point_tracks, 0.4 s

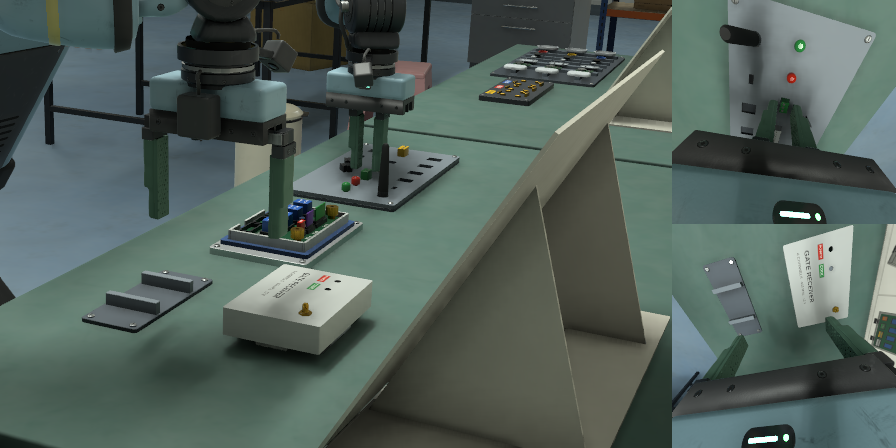R -106 -10 1003, -4 95 30, 92 15 -35, 109. L 43 -87 1536, -4 95 30, -92 -15 35, 20. Base. Camera 412, 5 -95 -30
0: (217.1, 79.4, 0.967)
1: (153.7, 202.2, 1.026)
2: (281.8, 223.0, 0.980)
10: (370.3, 72.6, 1.500)
11: (352.7, 157.7, 1.543)
12: (379.8, 161.4, 1.529)
base: (0.000, 0.000, 0.000)

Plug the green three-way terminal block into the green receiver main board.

0: (217.3, 79.5, 0.967)
1: (153.8, 202.3, 1.026)
2: (282.0, 223.1, 0.980)
10: (370.0, 78.7, 1.503)
11: (352.4, 163.4, 1.546)
12: (379.4, 167.2, 1.532)
